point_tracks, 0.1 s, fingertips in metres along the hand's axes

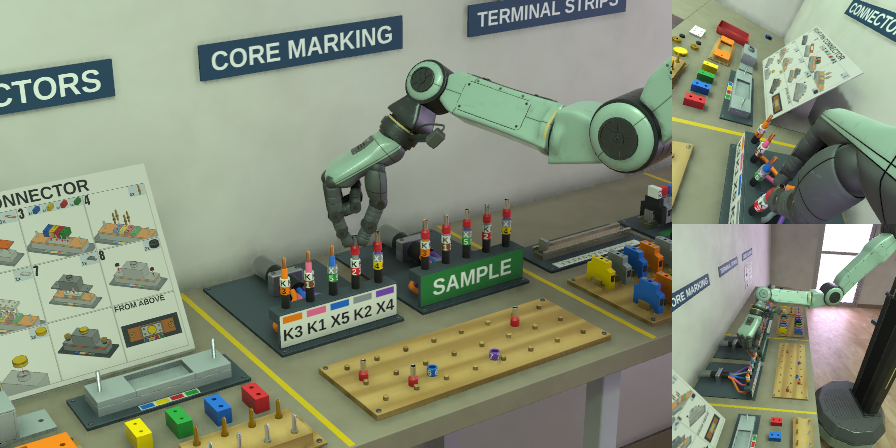R 27 19 1748, -1 96 30, -100 2 -8, 0, tips 19 43 148, 22 65 150, 8 54 76, -14 51 68. Base. Camera 804, -3 -93 -37
0: (353.2, 160.3, 1.713)
1: (358.6, 234.9, 1.749)
2: (345.9, 235.1, 1.747)
3 thumb: (0.019, 0.043, 0.148)
4 index: (0.022, 0.065, 0.150)
5 middle: (0.008, 0.054, 0.076)
6 ring: (-0.014, 0.051, 0.068)
base: (0.000, 0.000, 0.000)

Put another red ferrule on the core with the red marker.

0: (353.8, 162.1, 1.713)
1: (358.8, 236.6, 1.750)
2: (345.9, 236.7, 1.749)
3 thumb: (0.021, 0.053, 0.145)
4 index: (0.023, 0.055, 0.146)
